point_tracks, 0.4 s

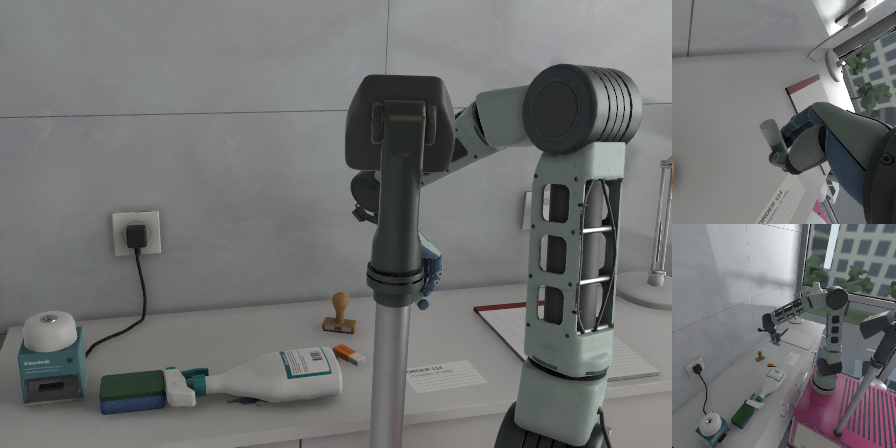R 143 120 1327, -8 100 4, 84 5 55, 15, tips 13 27 104, 17 54 105, 4 54 105, -11 48 102, -23 50 92. Camera 1441, 2 -94 -33
0: (418.7, 223.3, 1.322)
1: (405.5, 288.6, 1.318)
2: (420.2, 288.5, 1.337)
3: (0.013, 0.027, 0.104)
4: (0.017, 0.054, 0.105)
5: (0.004, 0.054, 0.105)
6: (-0.011, 0.048, 0.102)
7: (-0.023, 0.050, 0.092)

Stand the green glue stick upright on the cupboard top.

0: (437.8, 203.0, 1.335)
1: (418.6, 265.4, 1.340)
2: (424.7, 265.8, 1.355)
3: (0.014, 0.042, 0.098)
4: (0.017, 0.044, 0.102)
5: (0.004, 0.048, 0.103)
6: (-0.010, 0.046, 0.101)
